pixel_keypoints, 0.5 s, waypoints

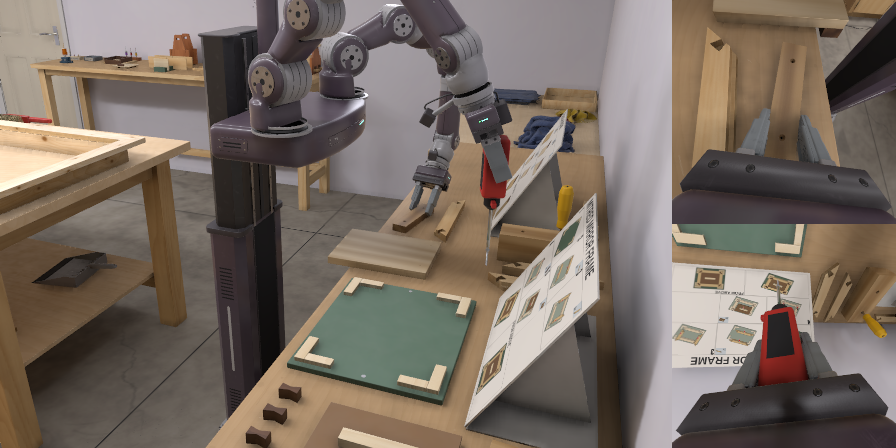R 292 -98 1070, 40 86 32, 11 -39 91, 46. L 243 -44 1714, -36 91 -20, -83 -22 51, 39. Base. Camera 659, 0 -92 -39

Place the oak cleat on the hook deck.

R615328556640419571629406559 L599401481581457475588459487
